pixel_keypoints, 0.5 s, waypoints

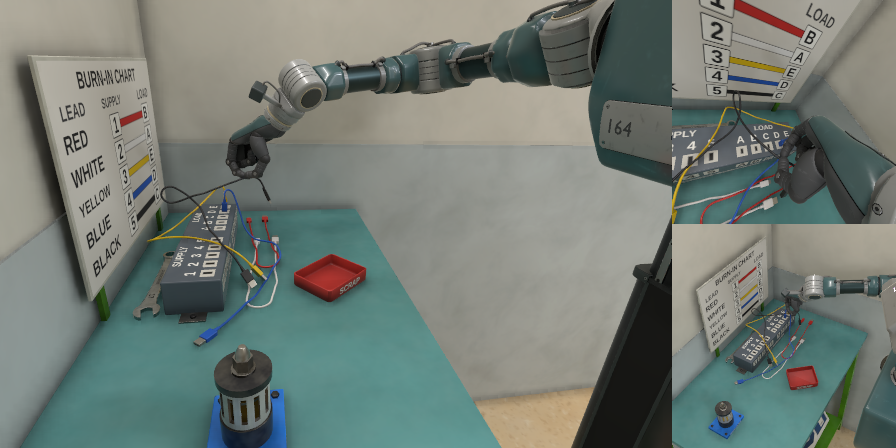R -186 -90 782, -13 96 24, -87 -23 43, 0, tips 18 38 106, 20 51 108, 6 45 63, -10 43 56, -22 42 51. Base. Camera 1194, 4 -92 -39

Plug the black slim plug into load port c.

R460364527457452528450449531t502515491i503485489m500499501r500500500l500500500 B500500500
